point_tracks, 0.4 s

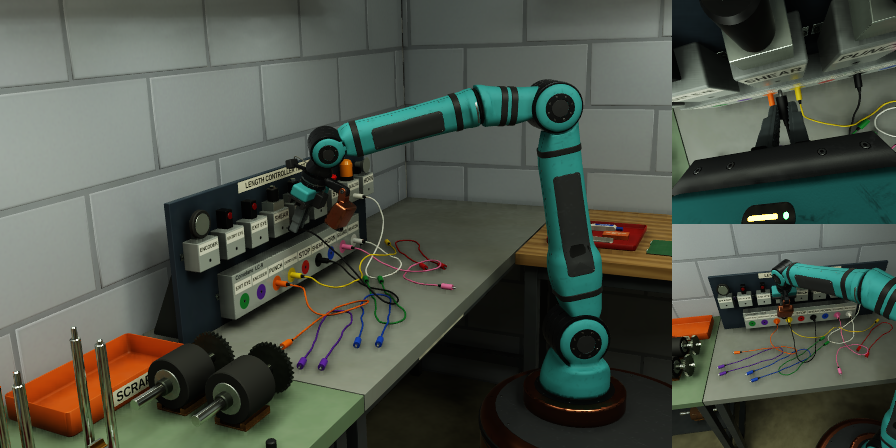R -98 5 1893, -33 84 42, 48 -23 84, 13. Camera 668, -5 -97 -25
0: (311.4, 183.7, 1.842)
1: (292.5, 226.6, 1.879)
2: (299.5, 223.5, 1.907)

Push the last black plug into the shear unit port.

0: (304.7, 183.4, 1.850)
1: (287.5, 225.5, 1.893)
2: (291.7, 223.7, 1.910)
